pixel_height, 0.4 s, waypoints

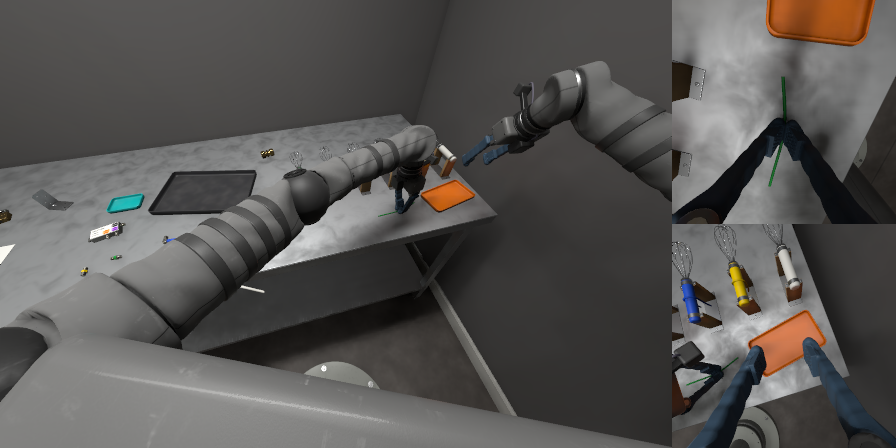R 407 384 549, -5 87 49, 99 0 10, 48. L 221 558 516, 9 99 4, 39 0 -92, 0. Camera 571, 0 78 63, 100 0 0

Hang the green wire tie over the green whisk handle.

R477158187 L400205022500500500501
